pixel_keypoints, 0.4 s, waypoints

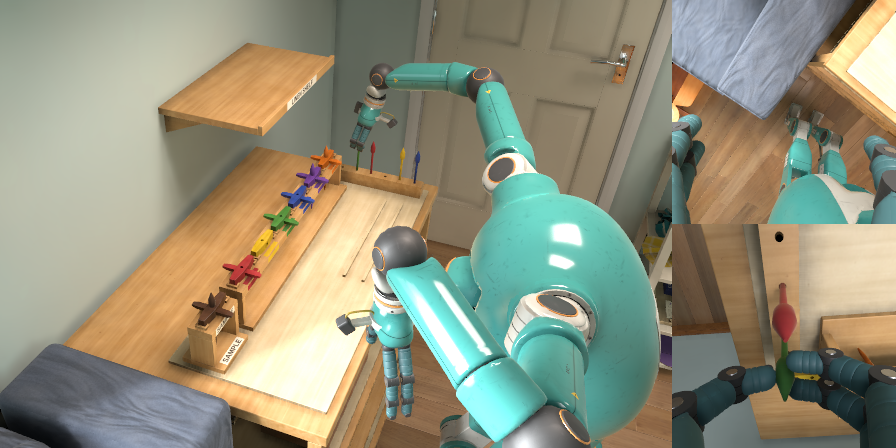R 68 -230 1917, -25 74 62, -35 53 -77, 7, tips 0 -14 130, 12 10 131, -12 10 131. L 76 227 1007, -4 81 59, -23 -58 78, 126, tips 0 75 145, 12 -74 147, -12 -74 147. Base. Camera 1063, 4 -81 -59

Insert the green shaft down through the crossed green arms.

R534318490523368489521372492t500507495i500495497m500494496 L555633500 B500500500
